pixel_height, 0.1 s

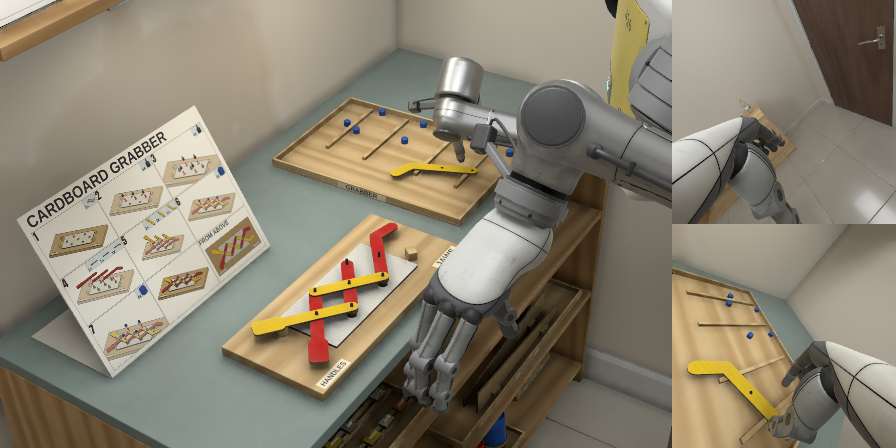R 201 1086 1782, 12 99 3, 6 -4 100, 28, tips 14 20 134, 16 81 135, 7 47 80, -11 44 71. L 95 679 742, 0 100 1, 72 -1 70, 104, tips 9 10 133, 25 -112 135, 6 -113 135, -11 -113 131. Base. Camera 1159, -2 58 82, 100 4 0

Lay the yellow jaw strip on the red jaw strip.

R457152054501514499501t500501500i500500501m500500500r500500499 L462353480500500500500 B500500500
